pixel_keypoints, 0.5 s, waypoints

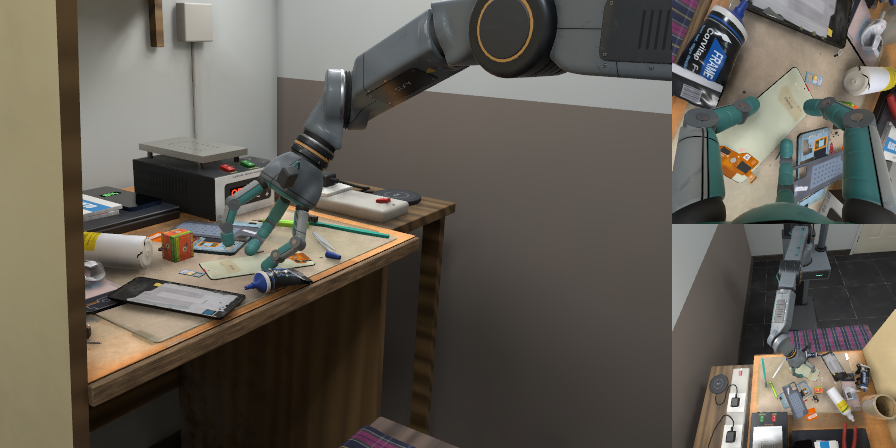R -122 36 950, -54 84 2, -71 -47 52, 61, tips 0 -39 146, 29 17 145, -34 24 147. Camera 341, 3 -96 -29

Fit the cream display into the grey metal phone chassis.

R459406493428529498399496489t500505499i499499500m506492498
